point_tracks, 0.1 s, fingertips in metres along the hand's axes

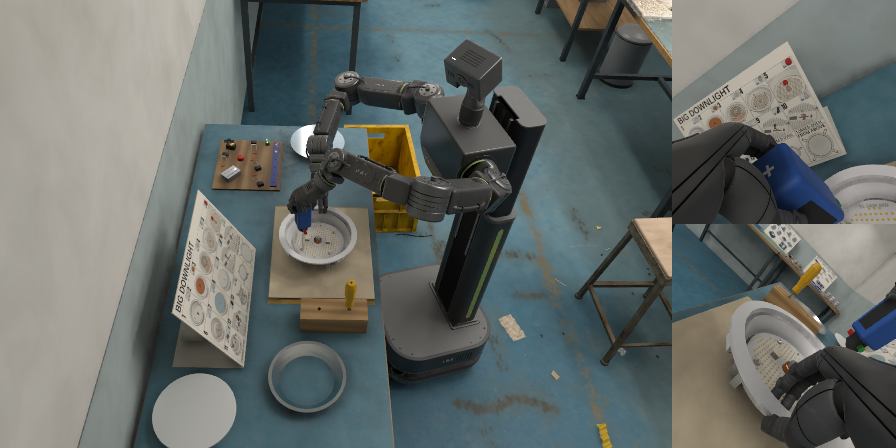R -45 -53 1862, -5 78 63, 2 63 -78, 14, tips 16 27 104, 21 54 106, 6 54 105, -9 36 47, -18 35 43. L -96 -46 1648, -10 61 79, 94 -21 28, 36, tips 9 -13 104, 20 -62 105, 6 -62 105, -9 -36 47, -18 -35 42. Base. Camera 1410, 5 -68 -74
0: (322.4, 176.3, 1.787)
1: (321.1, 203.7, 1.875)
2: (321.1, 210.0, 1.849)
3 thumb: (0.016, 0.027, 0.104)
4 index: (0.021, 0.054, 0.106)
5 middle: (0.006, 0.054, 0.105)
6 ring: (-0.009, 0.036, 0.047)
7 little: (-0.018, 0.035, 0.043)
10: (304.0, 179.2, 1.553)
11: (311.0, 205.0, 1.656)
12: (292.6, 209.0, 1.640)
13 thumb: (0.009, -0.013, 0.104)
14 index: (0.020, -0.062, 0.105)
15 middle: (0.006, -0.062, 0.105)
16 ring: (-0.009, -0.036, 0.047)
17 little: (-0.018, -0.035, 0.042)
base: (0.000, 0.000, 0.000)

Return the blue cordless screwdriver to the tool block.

0: (322.5, 176.6, 1.786)
1: (321.3, 204.9, 1.870)
2: (321.3, 208.7, 1.854)
3 thumb: (0.015, 0.041, 0.099)
4 index: (0.019, 0.046, 0.104)
5 middle: (0.005, 0.048, 0.103)
6 ring: (-0.009, 0.035, 0.047)
10: (304.1, 178.5, 1.552)
11: (308.6, 204.9, 1.652)
12: (295.1, 207.8, 1.641)
13 thumb: (0.017, -0.050, 0.092)
14 index: (0.018, -0.044, 0.100)
15 middle: (0.005, -0.044, 0.099)
